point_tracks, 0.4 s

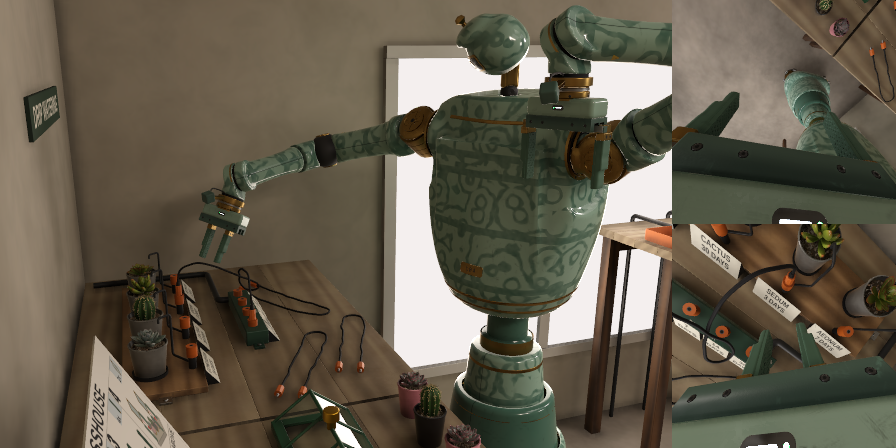R -311 78 1602, -34 94 -7, -90 -30 31, 32. L 355 -77 1014, 1 97 25, -64 -19 74, 110. Base. Camera 613, -1 -97 -25
0: (226.8, 209.3, 1.610)
1: (218.9, 257.9, 1.594)
2: (201.2, 251.2, 1.610)
10: (566.2, 96.9, 0.984)
11: (524.5, 169.2, 1.062)
12: (599.1, 180.1, 0.966)
base: (0.000, 0.000, 0.000)

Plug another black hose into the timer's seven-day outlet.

0: (236.8, 212.2, 1.610)
1: (234.7, 259.7, 1.634)
2: (214.9, 253.9, 1.632)
10: (566.3, 97.0, 0.984)
11: (524.6, 169.3, 1.062)
12: (599.2, 180.1, 0.966)
